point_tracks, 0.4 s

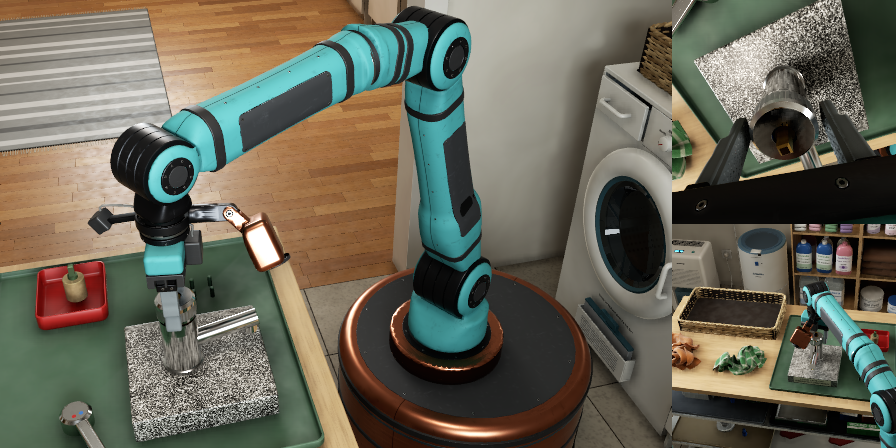R -222 111 1087, -1 83 56, -10 -56 82, 65. Camera 1712, 1 -82 -57
0: (164.2, 232.3, 1.020)
1: (172.3, 324.0, 1.052)
2: (176.2, 284.4, 1.122)

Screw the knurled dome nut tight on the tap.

0: (163.9, 232.5, 1.019)
1: (166.4, 319.0, 1.061)
2: (181.3, 289.2, 1.113)
